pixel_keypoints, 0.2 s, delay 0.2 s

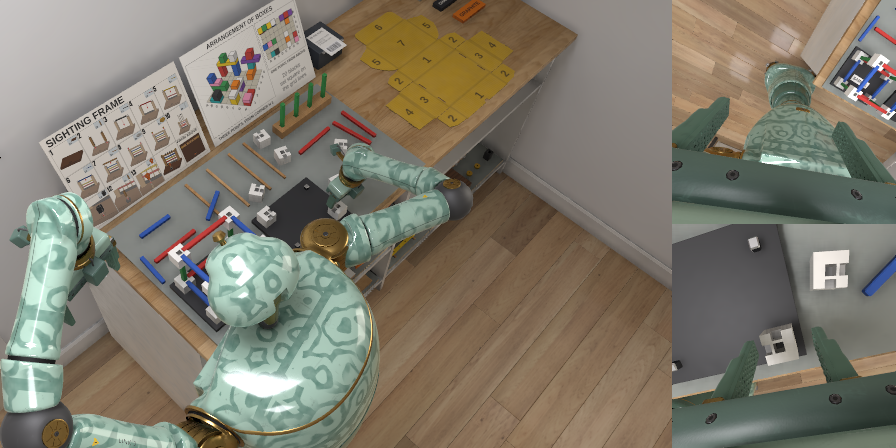R 9 -74 1885, -24 40 89, 70 -57 44, 58. L -415 112 1155, -8 55 83, 45 -72 52, 110. Base. Camera 1612, 9 -55 -83

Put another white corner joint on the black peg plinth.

R508388523491436520513417518 L239542501280553501231642501 B500500500
